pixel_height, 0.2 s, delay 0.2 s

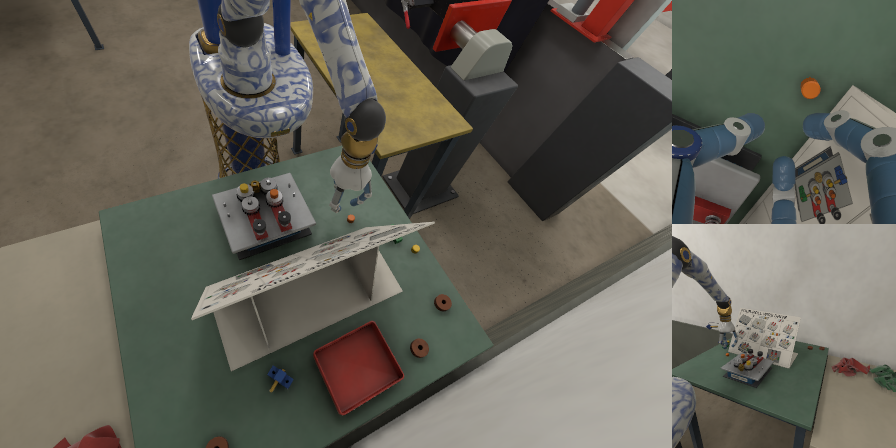R 97 638 457, -1 100 -1, 46 0 -89, 33, tips 0 -25 146, 21 12 147, -21 12 147. Base. Camera 725, 10 85 52, 99 -12 0

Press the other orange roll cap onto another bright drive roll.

R354205068499500499501t500500500i500500500m500499500 B500500500
